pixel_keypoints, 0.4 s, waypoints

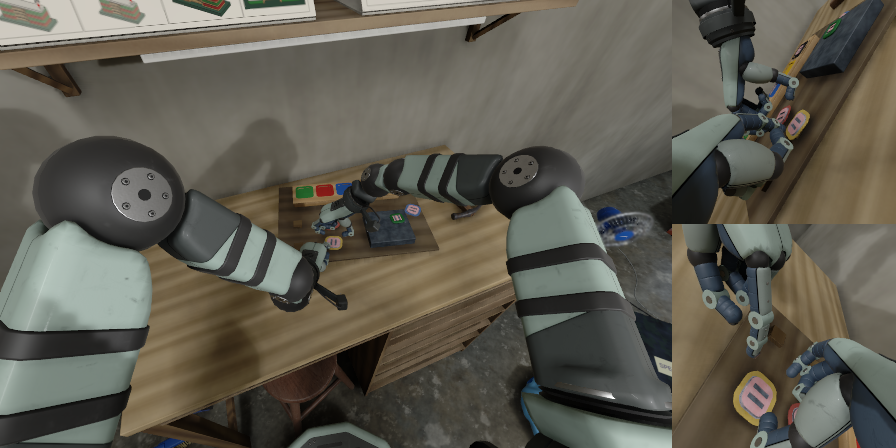R -6 29 711, 2 68 74, -99 -8 10, 27, tips 13 12 91, 13 67 92, 5 36 62, -8 34 55. L -39 100 652, 3 44 90, -17 89 -43, 0, tips 27 -65 80, 24 -92 102, 5 -34 54, -8 -32 49. Base. Head -8 48. Camera 590, 0 -67 -75

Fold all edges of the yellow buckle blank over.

R495475520504525519489523516t500503499i501497500m500500500r500500499 L478535500t500500500i500501500m500500501r500500500 B500500500
